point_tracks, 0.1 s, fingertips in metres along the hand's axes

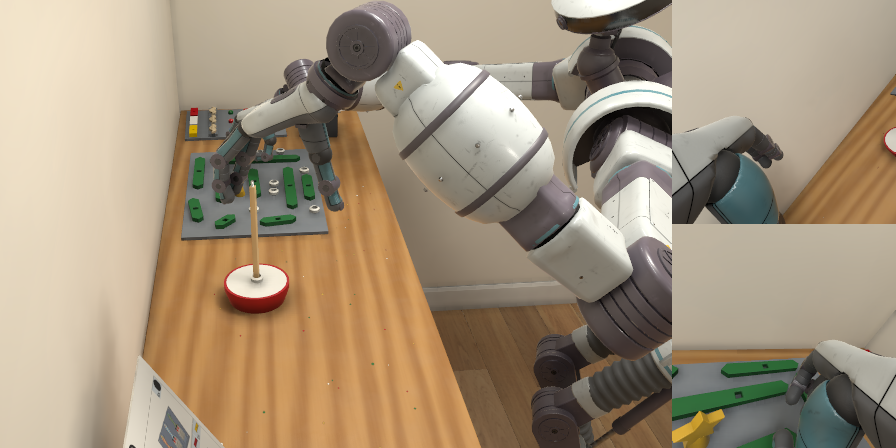R -218 -167 2008, -16 91 37, -83 -33 45, 19, tips 24 30 134, 25 86 136, 9 54 93. L -72 -42 1060, -1 87 49, 97 13 -21, 119, tips 21 14 152, 30 -130 154, 6 -130 154. Base. Camera 904, 1 -87 -49
0: (254.1, 110.6, 1.963)
1: (254.5, 158.9, 1.999)
2: (242.4, 154.4, 2.016)
3 thumb: (0.024, 0.030, 0.134)
4 index: (0.025, 0.086, 0.136)
5 middle: (0.009, 0.054, 0.093)
10: (279.4, 106.3, 1.001)
11: (331.6, 198.0, 1.045)
12: (232.0, 184.9, 1.074)
13 thumb: (0.021, 0.014, 0.152)
14 index: (0.030, -0.130, 0.154)
15 middle: (0.006, -0.130, 0.154)
base: (0.000, 0.000, 0.000)

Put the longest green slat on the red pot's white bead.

0: (259.0, 109.9, 1.980)
1: (256.3, 157.8, 2.014)
2: (246.1, 152.4, 2.036)
3 thumb: (0.024, 0.030, 0.133)
10: (279.4, 106.4, 1.001)
11: (331.7, 198.1, 1.045)
12: (232.1, 185.0, 1.074)
